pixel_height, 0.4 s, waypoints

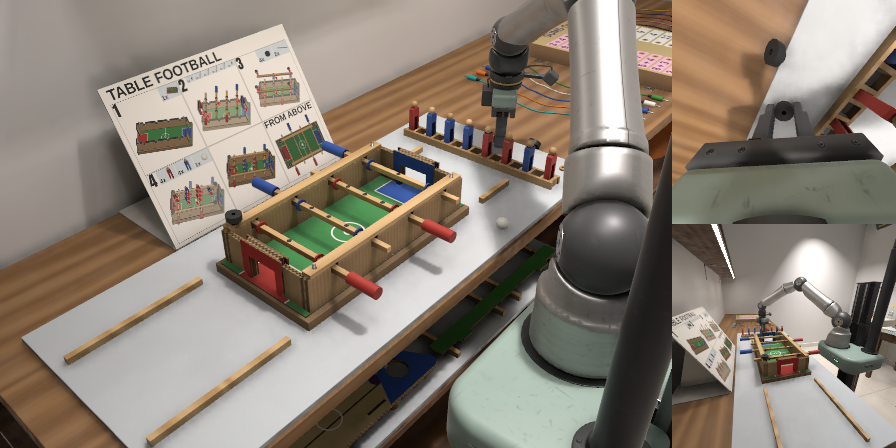R 320 690 1306, 0 100 0, -21 0 -98, 26. Base. Camera 715, -2 57 82, 100 4 0

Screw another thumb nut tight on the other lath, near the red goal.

R497110096500490500475 B500500500
